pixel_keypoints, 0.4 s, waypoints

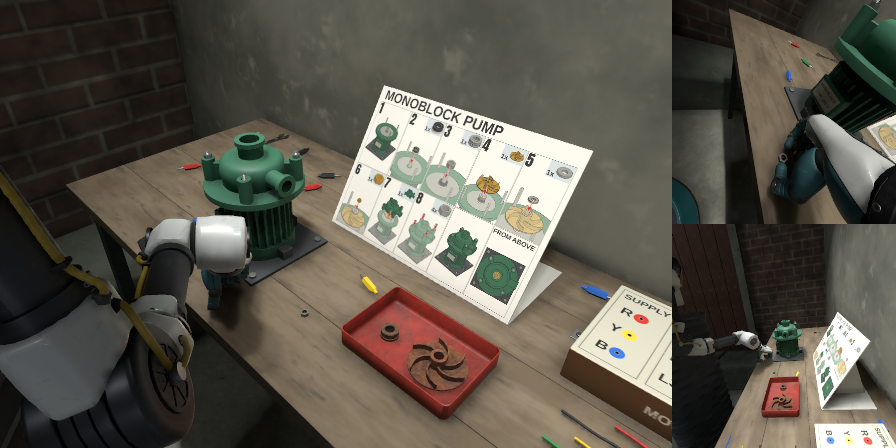R -213 128 859, -17 83 54, -10 -56 83, 13, tips 18 27 106, 18 67 108, 6 43 74, -10 40 66, -21 39 60. Base. Camera 592, -1 -82 -57

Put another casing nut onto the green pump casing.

R383529505378620506381601505t499500500i500499500m500500500r500500500l500500500 B500500500
